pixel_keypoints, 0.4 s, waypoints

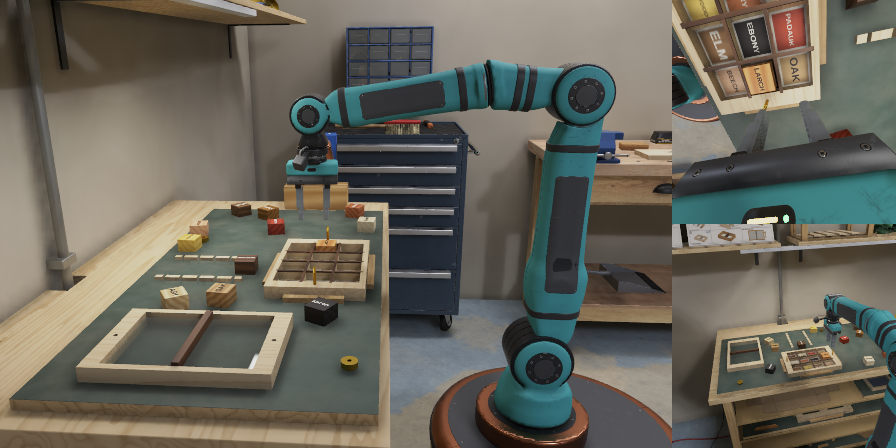R -51 -23 1290, 1 96 29, -100 0 4, 45. Base. Camera 466, -1 -96 -29

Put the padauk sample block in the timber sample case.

R439405607456475609425477600 B500500500
